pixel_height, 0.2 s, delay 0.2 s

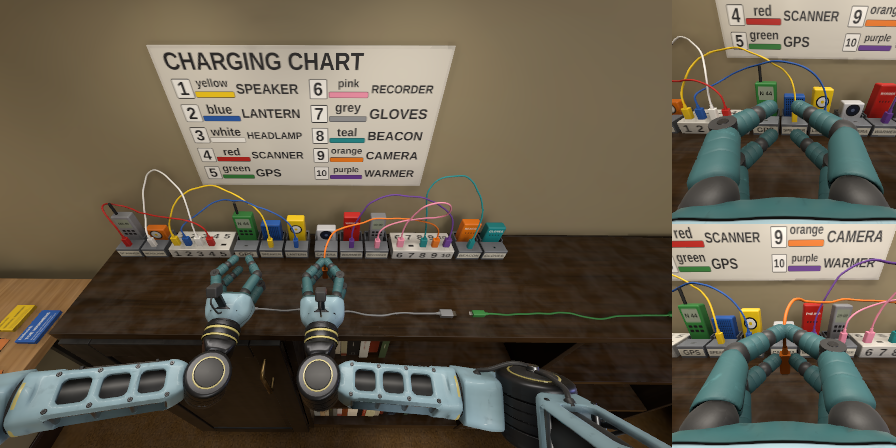R -25 468 358, 0 0 100, 100 0 0, 0, tips 19 -4 131, 19 5 132, -19 12 131, -19 -10 130. L -199 461 359, 0 1 100, 100 0 0, 13, tips 19 15 131, 19 -15 131, -19 -15 131, -19 15 131. Base. Head 0 43. Camera 572, 0 68 73, 100 0 0

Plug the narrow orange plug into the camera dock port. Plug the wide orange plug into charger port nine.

R323245092505499501501t500528481i500459465m500460471r500539471 L241266109501500501501t500500500i500500500m500500500r500499500 B500500500 E500500
